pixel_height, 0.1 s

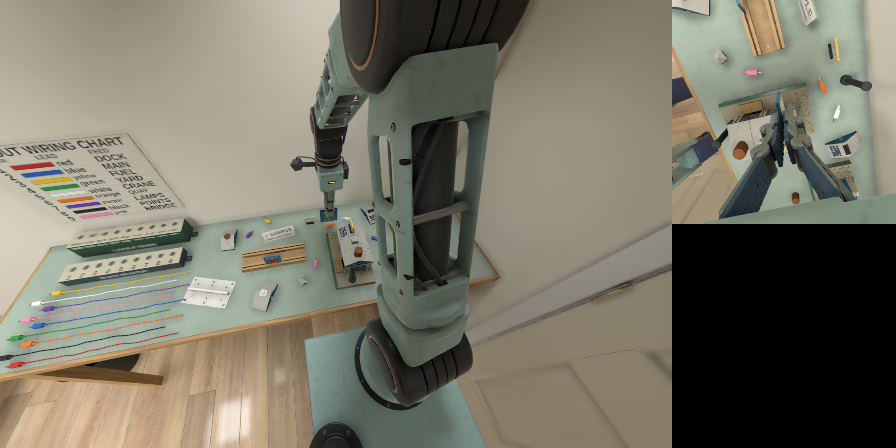R -22 524 466, -1 100 -1, -19 0 98, 3. Base. Head -11 52. Camera 740, 0 79 62, 100 0 0

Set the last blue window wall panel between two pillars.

R347203221500500499497 B500500500
